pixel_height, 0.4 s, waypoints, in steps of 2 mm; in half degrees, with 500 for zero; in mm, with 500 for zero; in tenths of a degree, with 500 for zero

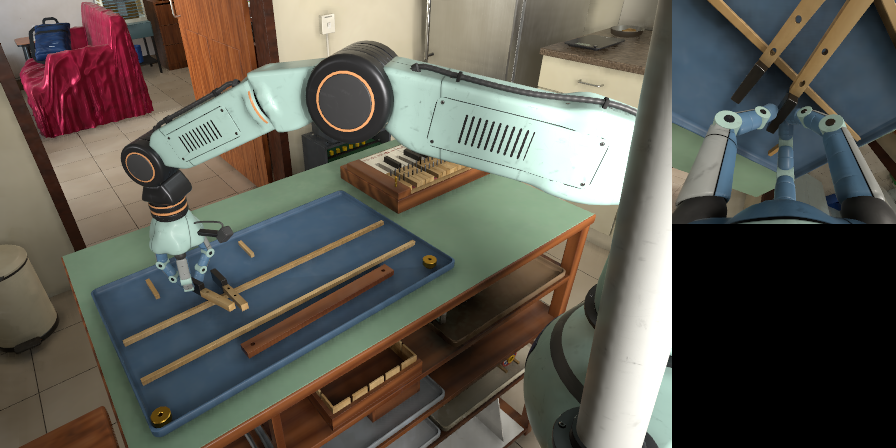R -297 548 668, -2 100 1, -66 0 -75, 6, tips 0 -16 146, 6 6 144, -6 6 144. Base. Camera 1415, -3 55 84, 100 5 0

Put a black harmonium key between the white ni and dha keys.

R205239466501501500494t500514493i491489493m506490494 B500500500
